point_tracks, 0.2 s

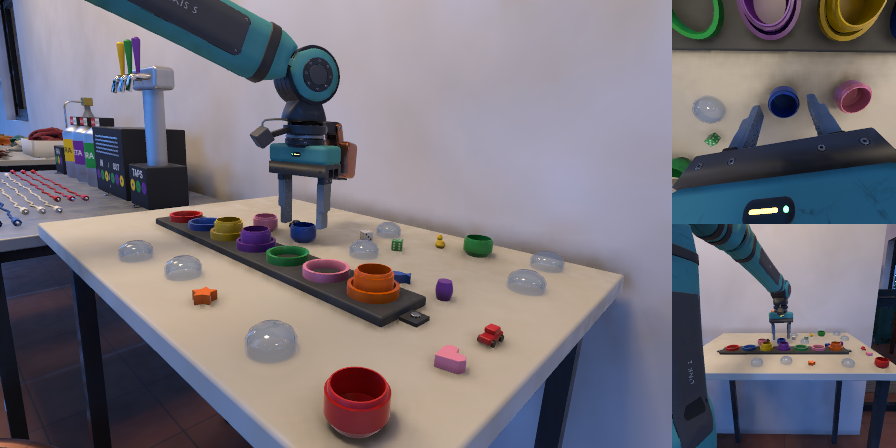R -54 -10 682, -4 97 23, -86 -15 50, 62. Camera 191, 4 -97 -23
0: (303.9, 144.3, 0.655)
1: (323.1, 220.8, 0.662)
2: (283.2, 213.9, 0.703)

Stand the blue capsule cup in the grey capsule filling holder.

0: (304.1, 151.5, 0.657)
1: (323.2, 227.7, 0.665)
2: (283.4, 220.4, 0.705)
